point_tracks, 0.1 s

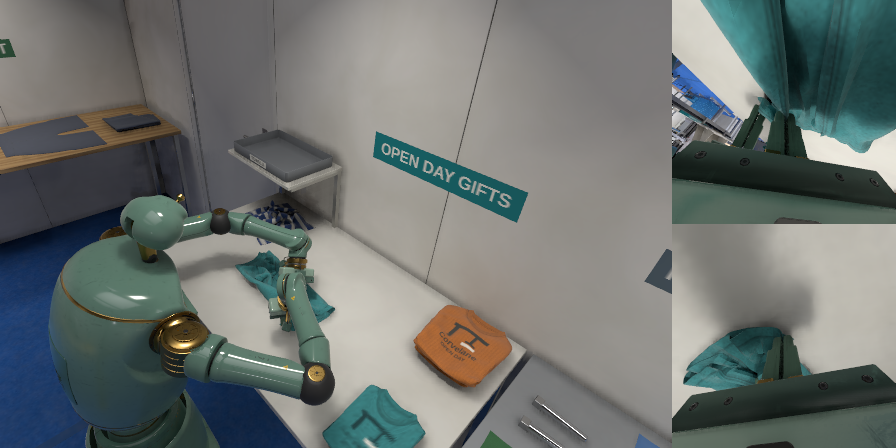R -164 315 1242, -19 66 73, -95 5 -30, 2. L -138 268 1286, -5 99 -13, 89 10 44, 3. Base. Camera 997, 5 -82 -56
0: (287.6, 302.0, 1.155)
1: (287.2, 320.6, 1.245)
2: (280.4, 321.5, 1.239)
10: (295.8, 267.2, 1.302)
11: (296.8, 303.5, 1.291)
12: (290.4, 303.5, 1.281)
base: (0.000, 0.000, 0.000)

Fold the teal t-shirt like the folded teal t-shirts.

0: (287.9, 302.1, 1.152)
1: (287.0, 320.5, 1.242)
2: (280.7, 321.5, 1.236)
10: (295.8, 267.2, 1.302)
11: (296.4, 303.5, 1.290)
12: (290.8, 303.5, 1.282)
